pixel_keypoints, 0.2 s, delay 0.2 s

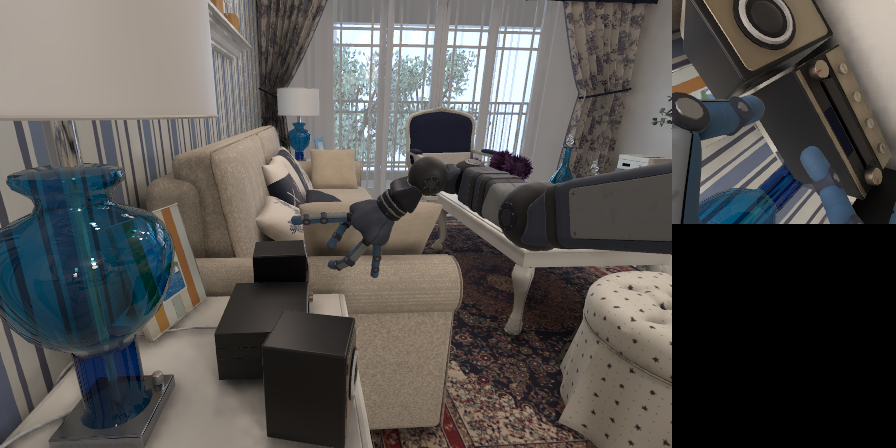R -5 61 767, -69 59 42, 6 62 -78, 44, tips 0 -30 147, 115 0 129, 0 30 147, -115 0 129. Base. Camera 1033, 1 -95 -30

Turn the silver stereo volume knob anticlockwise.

R537515514496549510497578517t500500499i500500501m500500500r500500501 B500500500
